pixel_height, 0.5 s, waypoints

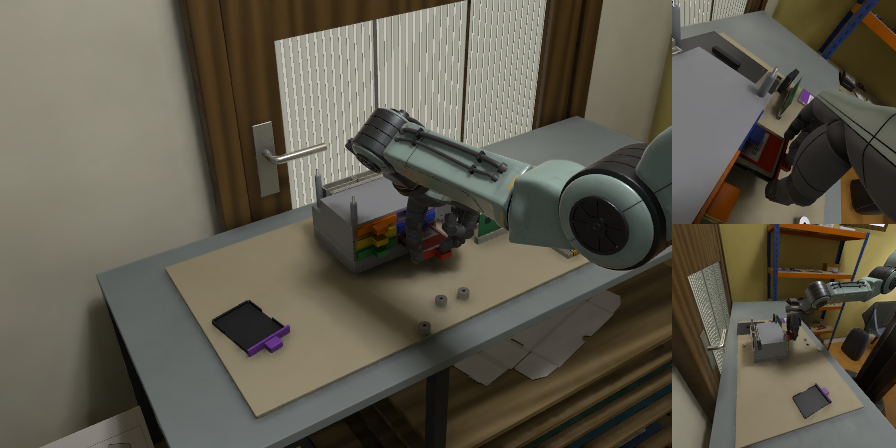R 135 595 875, -3 100 5, 87 0 49, 48, tips 15 12 148, 18 100 150, 6 58 140, -13 49 70. Base. Camera 654, -3 53 85, 100 6 0

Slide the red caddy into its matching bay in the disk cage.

R435240059501500501484t503519498i502482498m500498499r500500501 B500500500
